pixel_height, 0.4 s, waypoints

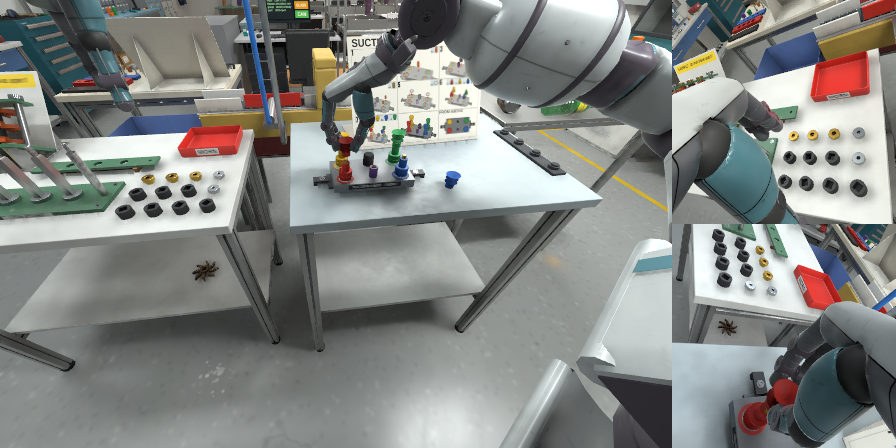R 23 253 507, 0 100 0, -89 0 46, 16, tips 22 38 152, 34 76 154, 9 73 153. L -333 115 410, 0 100 0, 62 0 -78, 119, tips 22 14 152, 30 -130 154, 6 -130 154. Base. Camera 379, 0 71 71, 100 0 0

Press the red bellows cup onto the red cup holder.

R345147112500500500487t503521493i497486495m499490497 L114084265 B500499500
